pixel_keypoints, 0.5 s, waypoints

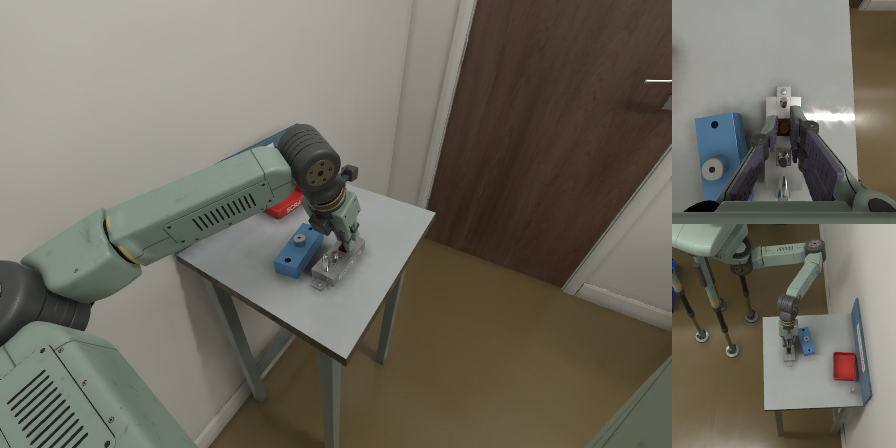R 20 26 608, 23 47 85, 84 33 -42, 15. Base. Camera 460, 0 -78 -63

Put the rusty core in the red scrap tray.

R485420467496472470504475481 B500500500
